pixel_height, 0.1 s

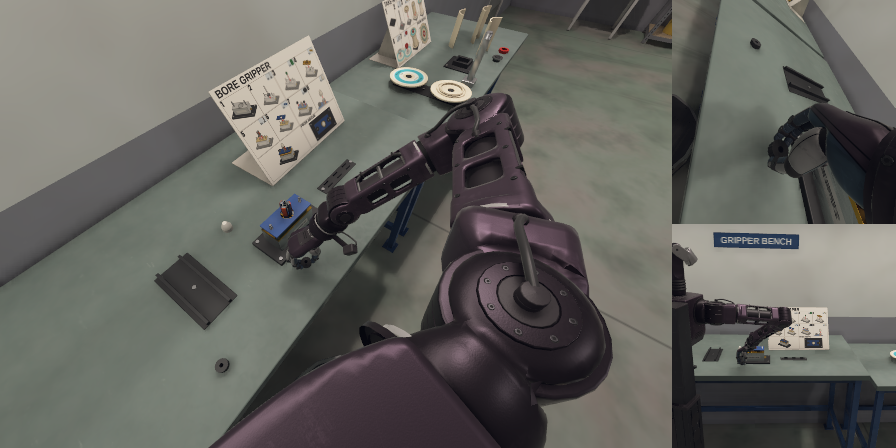R -76 578 277, 0 100 0, -96 0 -28, 20, tips 13 22 105, 21 54 106, 5 54 105, -8 34 49, -18 33 44. Base. Camera 617, 0 83 56, 100 0 0

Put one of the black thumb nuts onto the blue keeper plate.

R299251078500479499486t501512497i499493498m500494498r500501499l500501499 B500500500
